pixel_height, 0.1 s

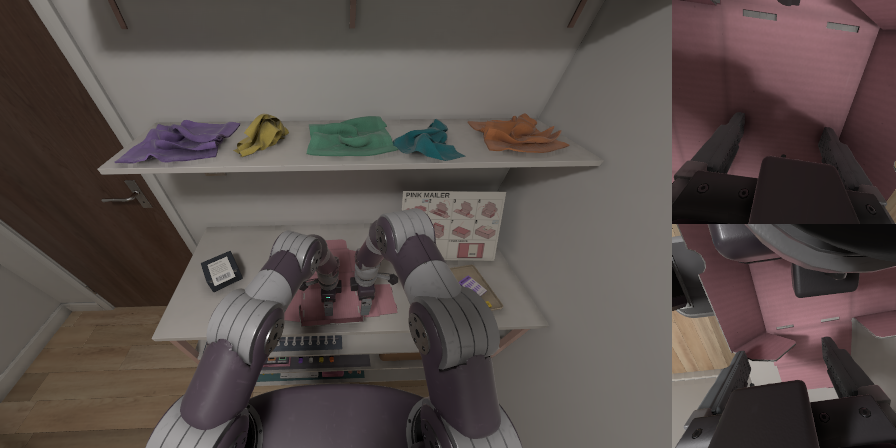R 93 784 432, 0 100 -3, -8 3 100, 87. L -26 847 462, 0 100 0, 2 0 -100, 90. Base. Camera 862, 0 69 72, 100 0 0

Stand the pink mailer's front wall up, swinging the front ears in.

R361295074502500500499 L328302002500500500500 B500500500
